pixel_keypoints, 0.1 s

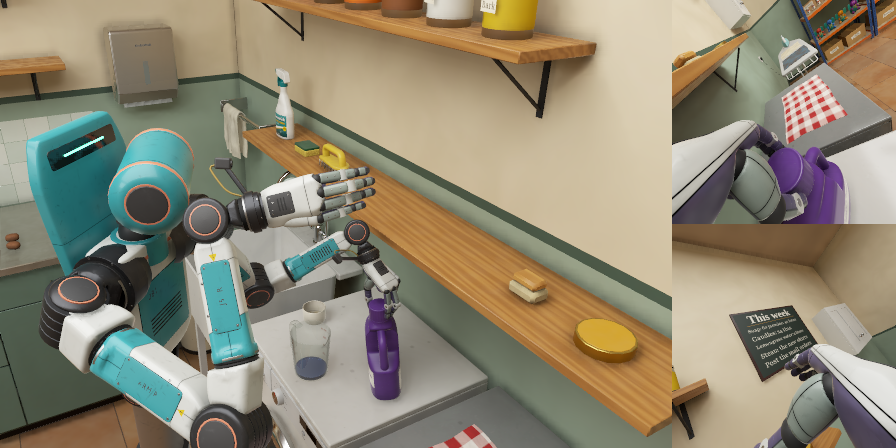R 8 -70 957, 73 -22 65, 65 -10 -76, 93, tips 15 -10 122, 21 103 119, 4 105 123, -13 105 119, -28 101 98. L 121 233 1622, 0 89 45, -71 -32 63, 49, tips 17 -15 123, 23 -80 123, 6 -78 123, -8 -29 65, -17 -31 57. Camera 1202, 0 -90 -44

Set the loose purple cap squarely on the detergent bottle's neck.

R446455499 L543568498534618495549630501t503456480i498528494m500524493r500500498l501500501
